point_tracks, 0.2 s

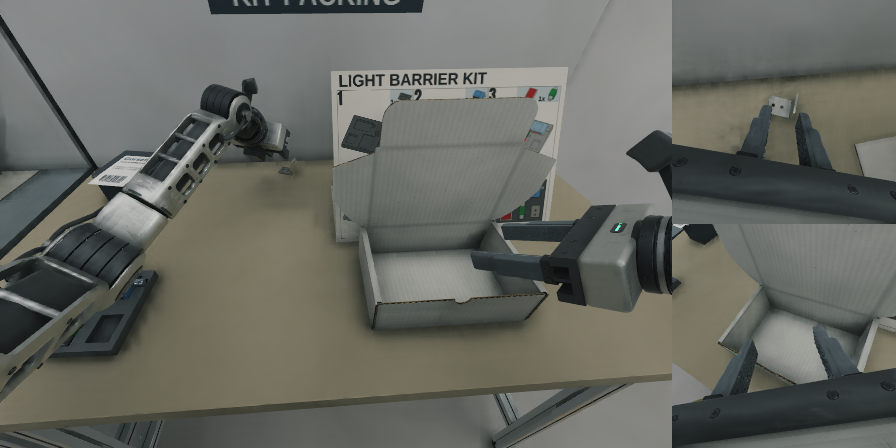R 196 26 341, -53 1 85, 76 -43 48, 63. L -137 -167 662, 19 9 98, 96 18 -20, 28. Base. Head 10 42. Camera 395, 0 -74 -67
0: (644.0, 252.8, 0.239)
1: (480.8, 261.8, 0.321)
2: (514.7, 229.0, 0.361)
10: (251.9, 130.0, 0.545)
11: (286.0, 152.7, 0.657)
12: (267.0, 150.0, 0.667)
base: (0.000, 0.000, 0.000)
head: (0.174, 0.733)

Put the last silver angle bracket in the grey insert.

0: (644.1, 252.8, 0.239)
1: (480.9, 261.8, 0.321)
2: (514.8, 229.1, 0.361)
10: (265.6, 124.9, 0.563)
11: (297.2, 148.4, 0.675)
12: (278.7, 145.7, 0.685)
